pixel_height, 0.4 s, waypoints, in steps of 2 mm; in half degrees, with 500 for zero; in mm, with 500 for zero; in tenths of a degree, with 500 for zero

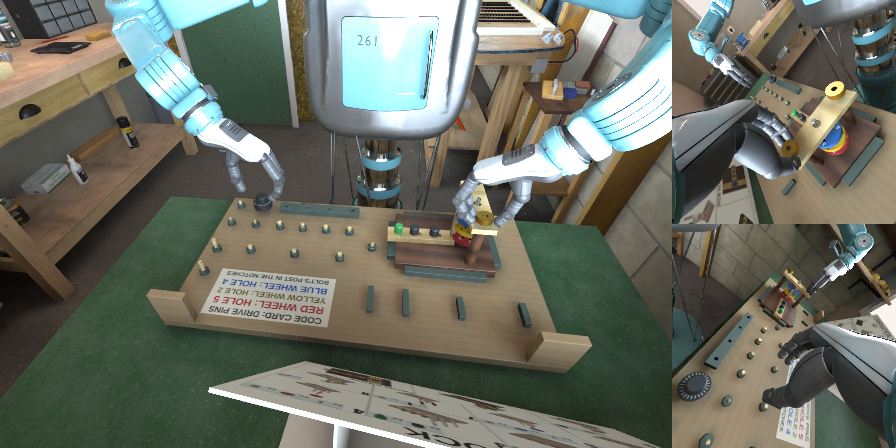R -157 365 515, 0 100 0, 95 0 -31, 52, tips 15 13 124, 24 80 125, 7 80 125. L 231 357 412, 1 100 -1, 93 -1 -37, 26, tips 15 -26 124, 23 -67 125, 6 -68 125. Base. Camera 1306, -2 66 75, 100 3 0

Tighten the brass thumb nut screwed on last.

R256188470500500500501t500499500i500500500m500500500 L485215474500422500502t500501500i500498501m500500499 B500500500
